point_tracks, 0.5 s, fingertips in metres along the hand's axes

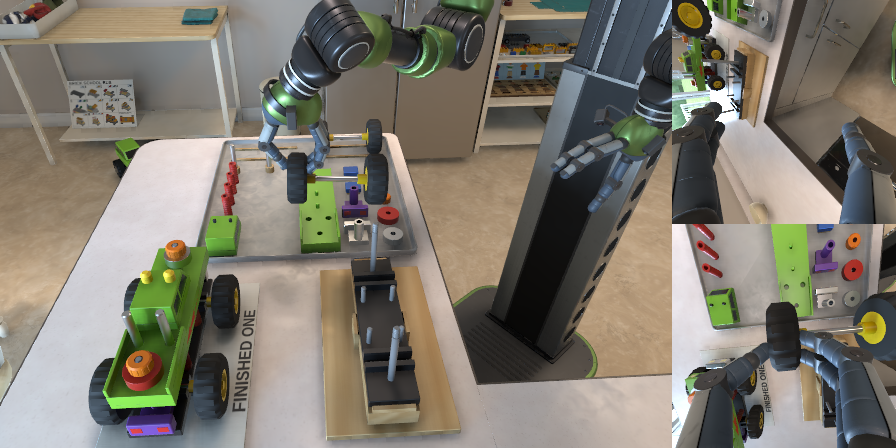R -67 -106 808, 0 66 75, 100 -3 3, 26, tips 0 -21 144, 12 22 147, -12 22 146. L 424 -64 822, -65 71 28, 68 39 62, 126, tips 0 75 145, 12 -74 147, -12 -74 147. Base. Camera 1567, 0 -78 -63
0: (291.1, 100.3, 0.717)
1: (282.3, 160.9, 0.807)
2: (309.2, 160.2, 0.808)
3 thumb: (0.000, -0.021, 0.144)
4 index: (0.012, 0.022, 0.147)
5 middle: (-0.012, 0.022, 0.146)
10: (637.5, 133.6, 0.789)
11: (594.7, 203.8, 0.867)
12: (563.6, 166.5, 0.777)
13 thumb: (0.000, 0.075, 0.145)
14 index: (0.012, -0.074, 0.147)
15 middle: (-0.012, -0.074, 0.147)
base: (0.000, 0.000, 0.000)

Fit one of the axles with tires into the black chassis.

0: (327.9, 137.0, 0.651)
1: (319.3, 206.8, 0.727)
2: (339.3, 205.9, 0.728)
3 thumb: (0.000, 0.004, 0.134)
4 index: (0.012, 0.000, 0.139)
5 middle: (-0.012, 0.001, 0.138)
10: (637.6, 133.6, 0.789)
11: (594.8, 203.8, 0.867)
12: (563.7, 166.5, 0.777)
